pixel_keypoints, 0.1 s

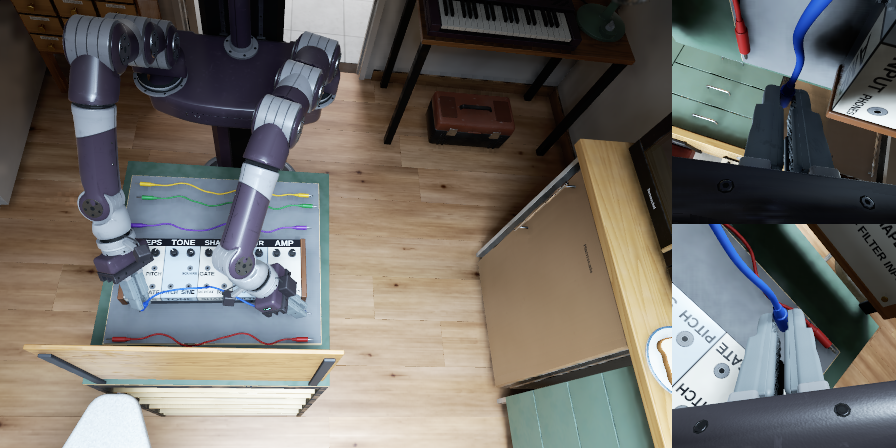R -402 158 996, 15 90 41, -46 43 -77, 9. L -81 186 1062, 49 53 69, 3 -80 60, 9. Base. Camera 1111, 14 -43 -89

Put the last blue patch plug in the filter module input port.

R284529493311600490303609497 L433576493462616489461627492
